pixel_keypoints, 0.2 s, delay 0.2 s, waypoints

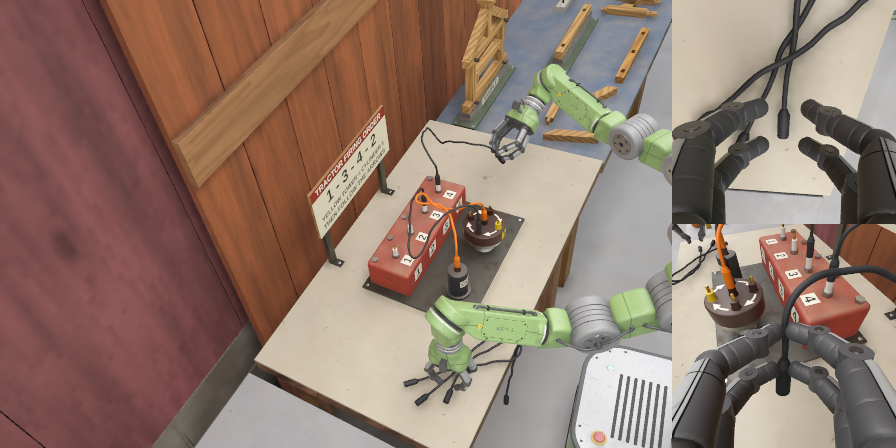R 474 -207 1811, -57 82 3, -65 -48 60, 1, tips 19 -7 148, 18 9 148, -18 11 146, -18 -12 146. L 274 364 1489, 16 67 73, 88 23 -41, 26, tips 19 21 147, 18 -21 147, -18 -21 147, -18 21 147. Base. Camera 1423, -16 -67 -73

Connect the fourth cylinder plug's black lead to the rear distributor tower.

R678355500661404482656402478t500530480i500457469m500464475r500537476 L612688500623732499602721501t500501500i500501500m500500500r500500500 B500500500
